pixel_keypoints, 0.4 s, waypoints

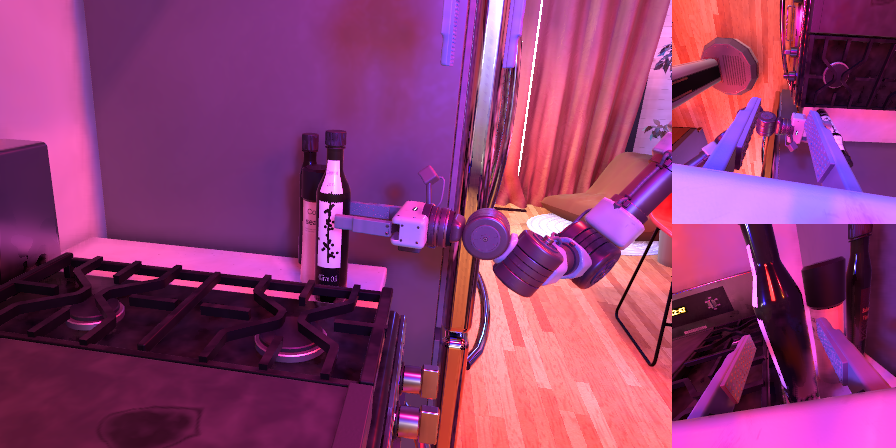R 19 -16 872, -95 -14 29, 32 -28 91, 75. L 152 -173 561, -4 95 30, -92 -15 35, 53. Camera 405, 4 -95 -30

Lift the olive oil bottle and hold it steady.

R558494514479491513498470512 L654108500606258500675261500
